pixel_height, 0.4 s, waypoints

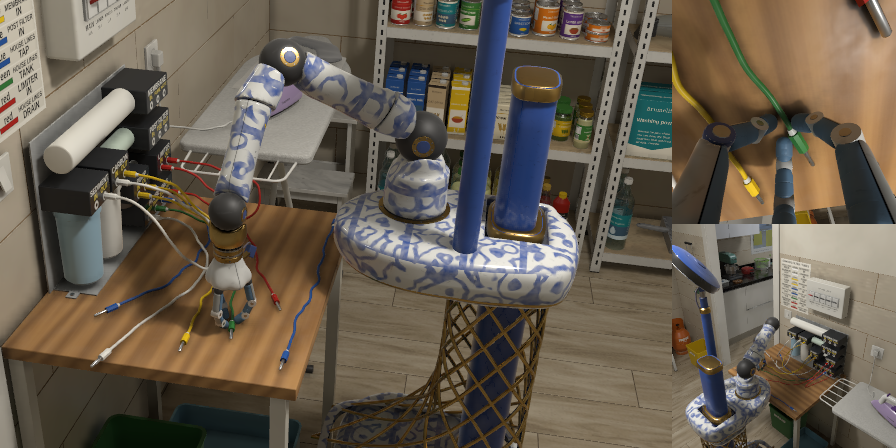R -175 1060 1511, 0 100 1, 58 1 -81, 19, tips 0 -16 147, 15 9 147, -16 9 147. Base. Camera 1075, 2 48 88, 100 -4 0

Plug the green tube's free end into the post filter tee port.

R228318011500500500481t500519490i477486485m522487486 B500500500
